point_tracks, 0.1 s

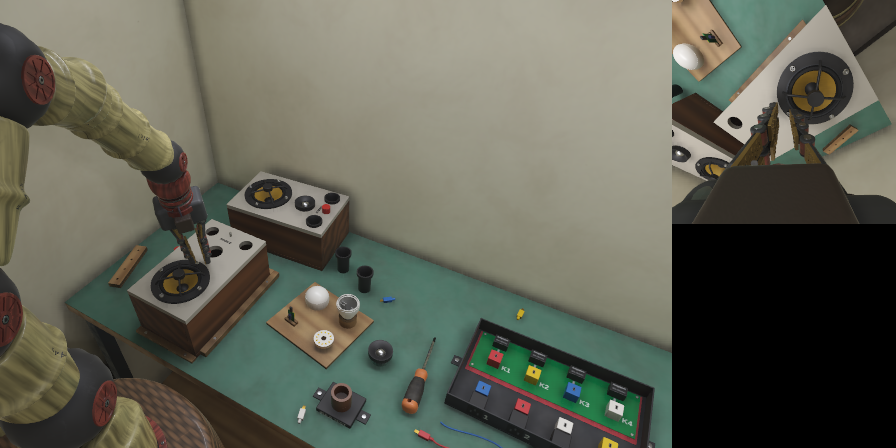R -306 65 1115, 2 64 77, -94 28 -21, 18. Base. Camera 954, 0 -76 -65
0: (183.2, 217.1, 1.023)
1: (205.1, 249.9, 1.119)
2: (188.2, 254.9, 1.111)
base: (0.000, 0.000, 0.000)

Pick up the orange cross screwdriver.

0: (192.6, 216.0, 0.993)
1: (223.1, 240.2, 1.102)
2: (191.5, 257.4, 1.079)
